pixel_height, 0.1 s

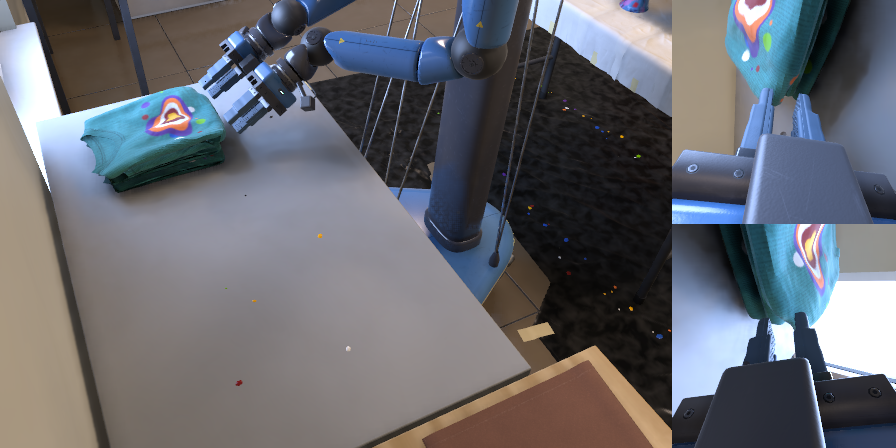R -269 759 1171, -76 50 -41, -44 -87 -24, 22. L -201 760 1048, -75 50 -42, 44 86 24, 22. Base. Camera 832, 0 71 71, 100 0 0

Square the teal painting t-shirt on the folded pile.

R210080085505500491500 L236115085505500491500 B500500500
